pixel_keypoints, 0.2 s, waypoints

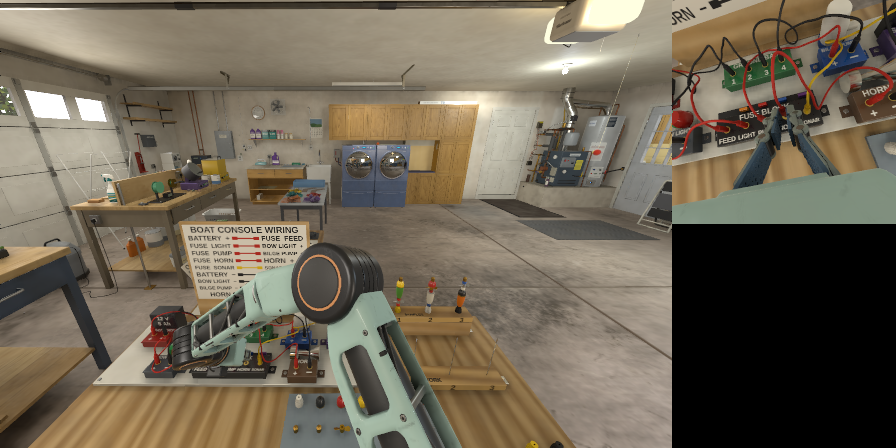R -270 380 693, 0 53 85, 100 -1 0, 10. Base. Camera 680, 0 -94 -34

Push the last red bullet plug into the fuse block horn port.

R390691503403696502409696502
